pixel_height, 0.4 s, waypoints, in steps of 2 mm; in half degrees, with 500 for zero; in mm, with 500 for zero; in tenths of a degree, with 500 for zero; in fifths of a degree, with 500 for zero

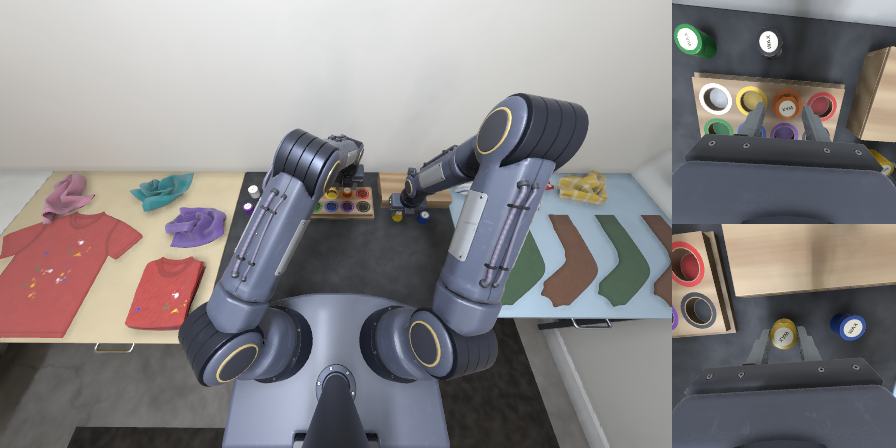R 233 697 447, 0 98 21, 100 0 -1, 37. L 38 676 554, 0 98 21, 100 0 -1, 53. Base. Head 0 60. Camera 1552, 0 87 50, 100 0 0

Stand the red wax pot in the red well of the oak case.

R400206445500500500496 L335182444500500500500 B500500500
